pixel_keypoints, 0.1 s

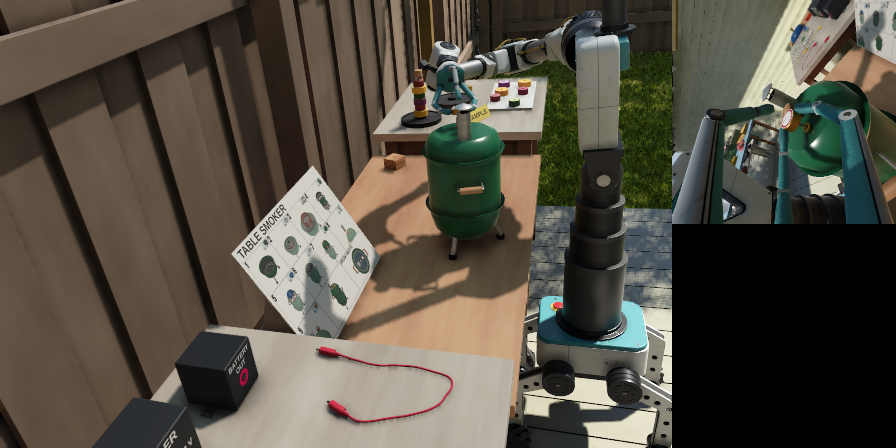R 312 -303 1489, -2 65 -76, 13 76 64, 36, tips 0 -24 200, 22 12 200, -22 12 200. Base. Camera 1578, -14 -87 -47

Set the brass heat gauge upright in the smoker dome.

R615298505621321508621342502t500500500i490498498m510498498 B500500500
